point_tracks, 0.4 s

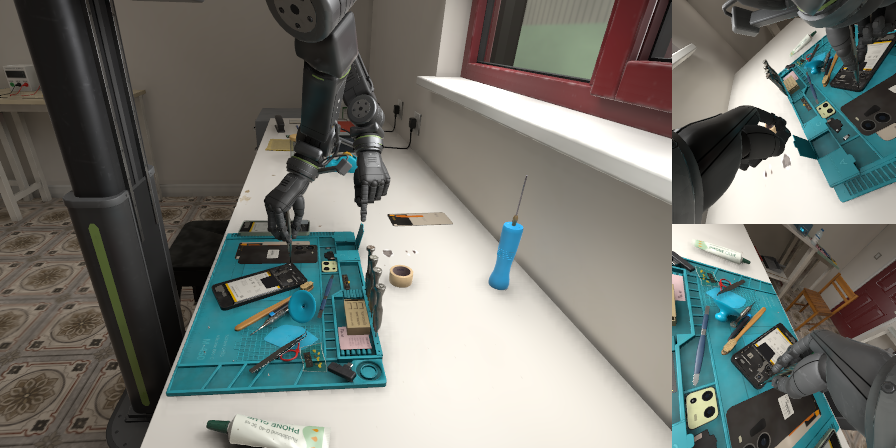R -90 22 733, 4 89 45, -74 33 -59, 3, tips 12 32 104, 20 47 106, 5 48 105, -8 34 52, -18 34 47. L 58 -36 815, -8 89 45, -19 -46 87, 0, tips 28 -65 79, 24 -89 104, 5 -33 54, -8 -32 49, -18 -31 46. Base. Camera 1180, 2 -89 -45
0: (282.4, 175.7, 0.679)
1: (293.4, 232.5, 0.740)
2: (283.8, 236.5, 0.726)
3: (0.012, 0.032, 0.104)
4: (0.020, 0.047, 0.106)
5: (0.005, 0.048, 0.105)
6: (-0.008, 0.034, 0.052)
7: (-0.018, 0.034, 0.047)
10: (368.4, 151.9, 0.761)
11: (360.7, 204.2, 0.823)
12: (363.0, 208.1, 0.806)
13: (0.028, -0.065, 0.079)
14: (0.024, -0.089, 0.104)
15: (0.005, -0.033, 0.054)
16: (-0.008, -0.032, 0.049)
17: (-0.018, -0.031, 0.046)
base: (0.000, 0.000, 0.000)

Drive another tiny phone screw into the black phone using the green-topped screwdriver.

0: (281.9, 174.3, 0.678)
1: (292.3, 231.5, 0.738)
2: (283.9, 235.0, 0.726)
3: (0.013, 0.036, 0.103)
4: (0.020, 0.045, 0.106)
5: (0.005, 0.046, 0.105)
6: (-0.008, 0.035, 0.052)
10: (368.4, 152.0, 0.761)
11: (360.7, 204.3, 0.823)
12: (363.0, 208.1, 0.806)
14: (0.024, -0.092, 0.102)
